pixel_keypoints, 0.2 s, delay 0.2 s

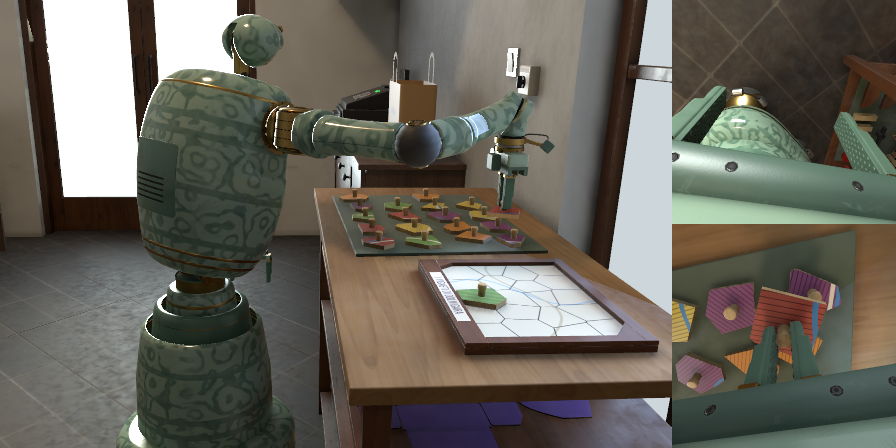R 390 -50 1452, -1 96 28, 14 28 -95, 14. L -283 177 2075, -2 96 27, 100 4 -8, 110. Base. Camera 1243, 2 -96 -28

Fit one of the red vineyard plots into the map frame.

R690405415681486412687489421 L413527500 B500500500
